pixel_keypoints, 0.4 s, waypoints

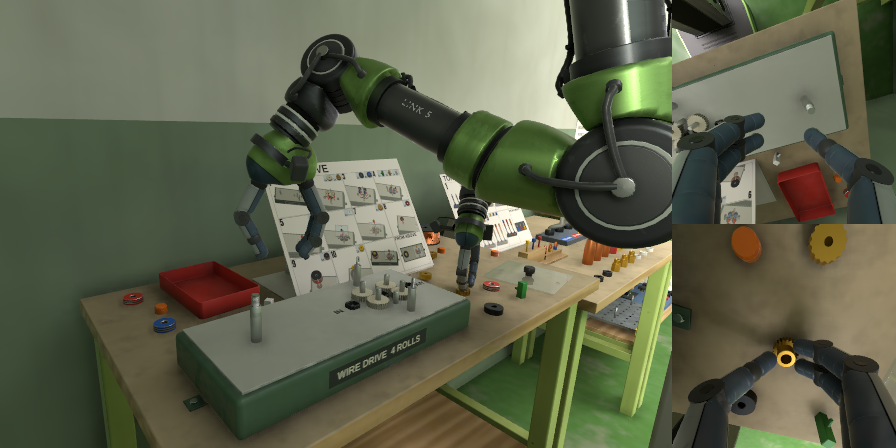R 278 126 906, -2 97 24, 44 -21 87, 16, tips 0 -16 144, 12 18 146, -12 17 146. L -72 30 569, -3 97 24, -96 5 -28, 39, tips 0 29 145, 12 -28 147, -12 -28 147. Base. Camera 360, 3 -97 -24

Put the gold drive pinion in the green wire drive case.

R632505500625588503628582497t500500501i500497501m500497501 L446399500422533499469529501t500500501i500500500m500500500 B500500500
